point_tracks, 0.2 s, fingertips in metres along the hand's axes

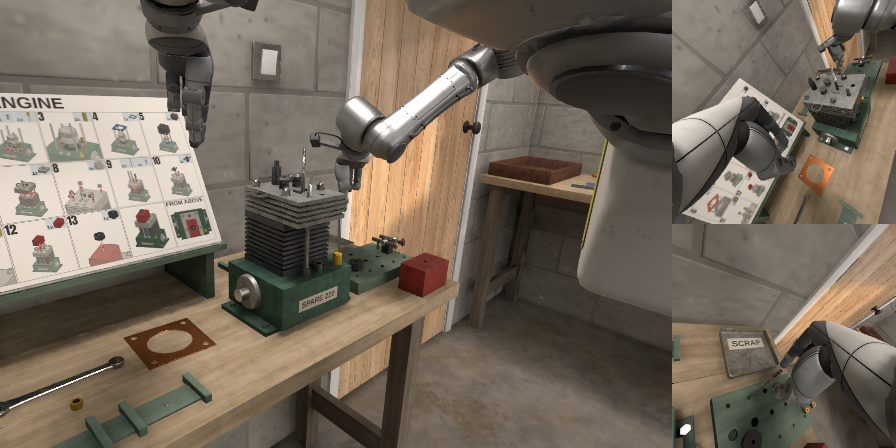R 16 -51 1031, -6 93 37, -1 -37 93, 14, tips 15 29 134, 17 73 135, 7 46 78, -11 43 71. L -190 -123 601, -6 96 29, 20 29 -93, 11, tips 15 -31 134, 17 -70 136, 6 -47 80, -11 -43 71. Base. Camera 422, 6 -95 -29
0: (345.6, 150.5, 0.987)
1: (342.0, 203.5, 1.015)
2: (341.7, 198.8, 1.047)
3 thumb: (0.015, 0.029, 0.134)
4 index: (0.017, 0.073, 0.135)
5 middle: (0.007, 0.046, 0.078)
6 ring: (-0.011, 0.043, 0.071)
10: (193.1, 38.8, 0.566)
11: (195.2, 134.5, 0.586)
12: (197.3, 132.1, 0.615)
13 thumb: (0.015, -0.031, 0.134)
14 index: (0.017, -0.070, 0.136)
15 middle: (0.006, -0.047, 0.080)
16 ring: (-0.011, -0.043, 0.071)
base: (0.000, 0.000, 0.000)

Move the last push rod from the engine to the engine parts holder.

0: (345.9, 144.6, 0.983)
1: (342.4, 197.9, 1.011)
2: (341.9, 193.3, 1.043)
4 index: (0.017, 0.072, 0.135)
5 middle: (0.007, 0.046, 0.079)
13 thumb: (0.016, -0.031, 0.135)
14 index: (0.017, -0.069, 0.136)
